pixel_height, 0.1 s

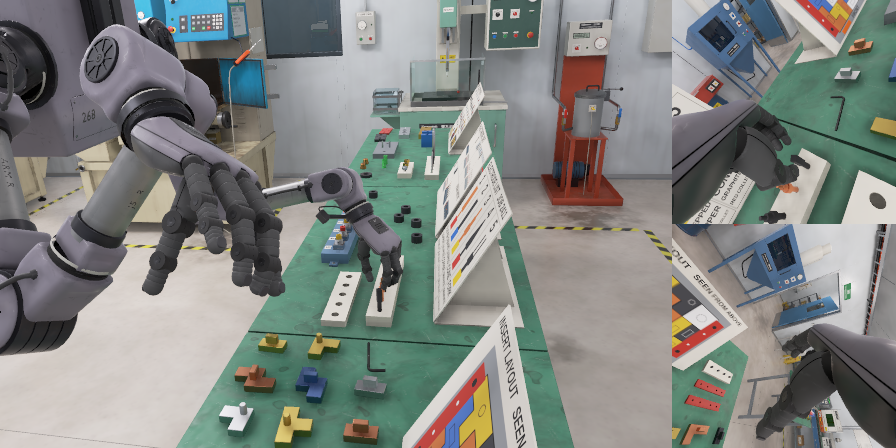R -115 197 382, -9 82 -57, 89 -19 -41, 96, tips 15 -12 123, 26 105 124, 5 106 125, -16 106 122, -40 102 103. L 60 561 1046, 0 100 0, -71 0 70, 30, tips 15 -24 124, 22 -69 126, 5 -69 125, -11 -40 66, -27 -37 59. Base. Camera 666, -2 38 93, 100 6 0

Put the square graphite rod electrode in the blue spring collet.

R207279468 L378279104500519500499t500500500i500500500m500500500r500500500l500500499
